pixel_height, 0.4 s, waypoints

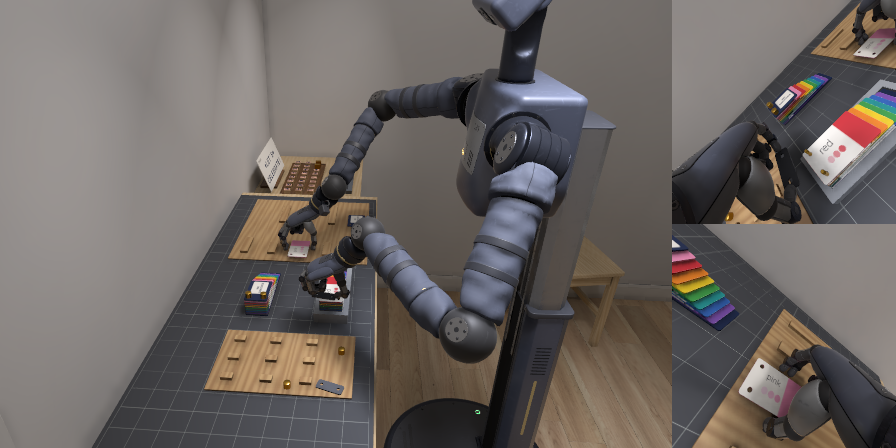R -110 773 1312, -1 100 0, -100 -1 8, 67, tips 16 6 124, 24 88 126, 6 88 125, -10 40 66, -21 39 59. L -25 704 960, 0 100 1, 96 0 -28, 33, tips 16 -14 110, 15 -79 111, 6 -44 67, -10 -41 60, -21 -40 55. Base. Camera 802, 0 47 88, 100 0 0

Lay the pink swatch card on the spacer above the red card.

R298245029500500499501t500500500i500500500m500500500r500500500l500500500 L330290090499479500485t499498500i500502499m500500500r500500500l500500500 B500500499
